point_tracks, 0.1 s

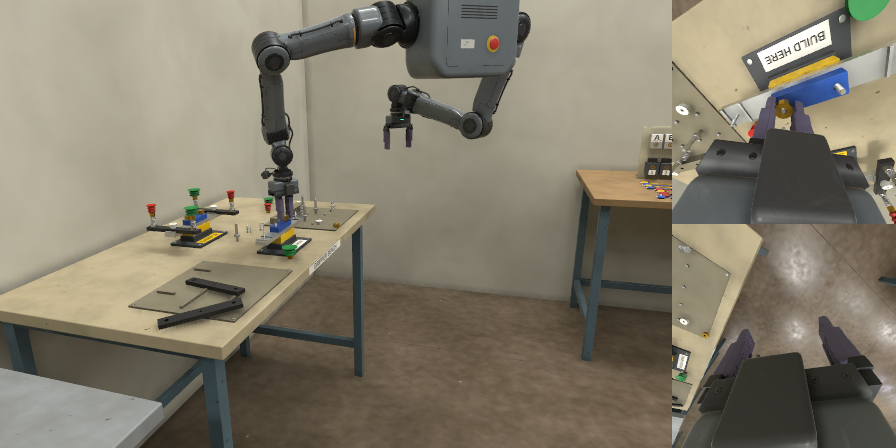R 257 -326 2079, 3 96 28, 90 -15 41, 94. L -176 -31 1728, 3 96 28, -78 19 -59, 25. Base. Camera 544, -3 -96 -28
0: (397.2, 114.9, 2.045)
1: (385.2, 145.5, 2.055)
2: (408.5, 143.3, 2.103)
10: (282.1, 179.8, 1.694)
11: (278.5, 215.2, 1.715)
12: (289.5, 212.8, 1.741)
base: (0.000, 0.000, 0.000)

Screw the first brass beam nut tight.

0: (397.2, 114.9, 2.046)
1: (385.2, 145.5, 2.055)
2: (408.5, 143.3, 2.103)
10: (282.0, 179.7, 1.695)
11: (279.5, 214.3, 1.726)
12: (288.3, 213.6, 1.732)
